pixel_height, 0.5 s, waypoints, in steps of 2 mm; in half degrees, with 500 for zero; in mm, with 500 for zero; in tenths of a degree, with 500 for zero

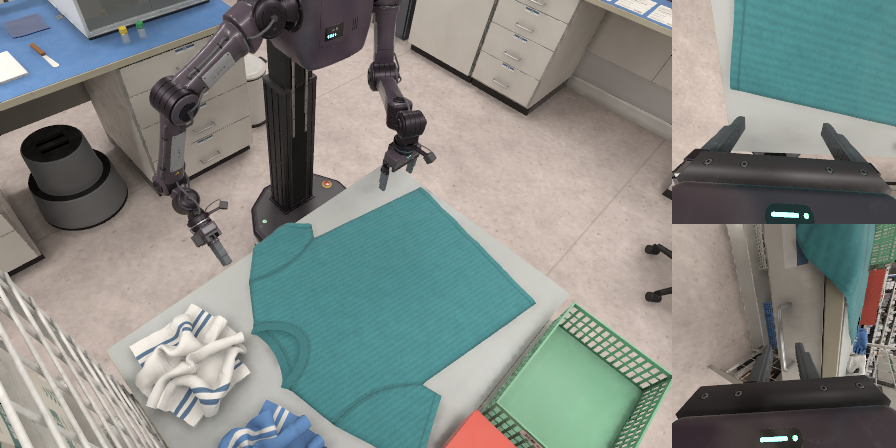R -253 1097 690, 57 57 -59, 39 -82 -42, 32. L 251 943 918, 0 100 0, -75 0 -66, 110. Base. Camera 1816, 5 79 61, 100 -7 0

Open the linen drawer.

R233272347500500500498 L395176437500500500500
